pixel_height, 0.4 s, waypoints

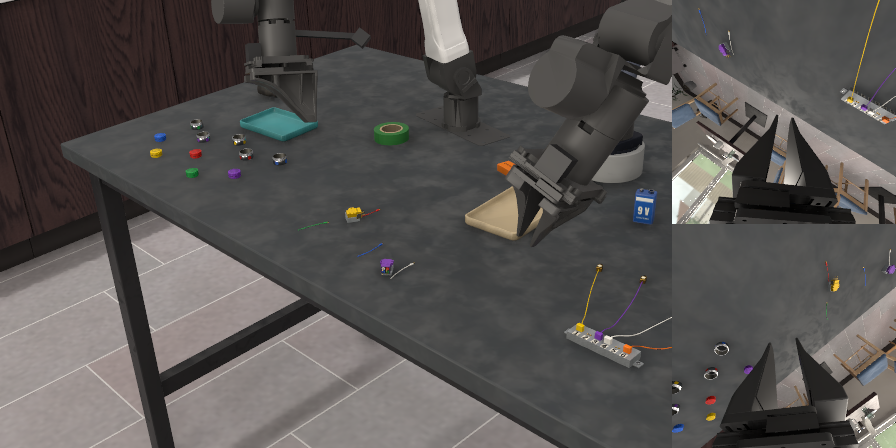R -77 482 1274, -1 93 -36, 29 -34 -90, 30. L 185 482 853, -54 84 -2, 65 40 -64, 16. Camera 597, -3 47 88, 100 7 0

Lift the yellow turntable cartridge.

R316139101527502497500 L465218107501503488500
